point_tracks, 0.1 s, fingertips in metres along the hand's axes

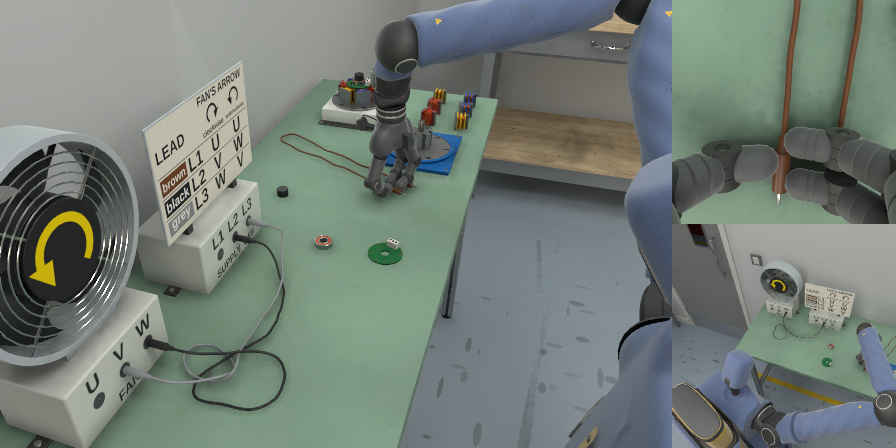R 123 -78 1279, 7 78 62, 68 -49 55, 4, tips 0 -15 159, 15 9 160, -15 12 159. Base. Camera 1517, -1 -82 -57
0: (390.3, 140.8, 1.204)
1: (387.3, 190.4, 1.272)
2: (393.9, 185.5, 1.285)
3 thumb: (0.000, -0.015, 0.159)
4 index: (0.015, 0.009, 0.160)
5 middle: (-0.015, 0.012, 0.159)
base: (0.000, 0.000, 0.000)

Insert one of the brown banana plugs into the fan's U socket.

0: (391.1, 136.6, 1.200)
1: (388.2, 186.3, 1.269)
2: (393.9, 182.2, 1.280)
3 thumb: (0.000, -0.012, 0.157)
4 index: (0.015, 0.008, 0.159)
5 middle: (-0.015, 0.010, 0.159)
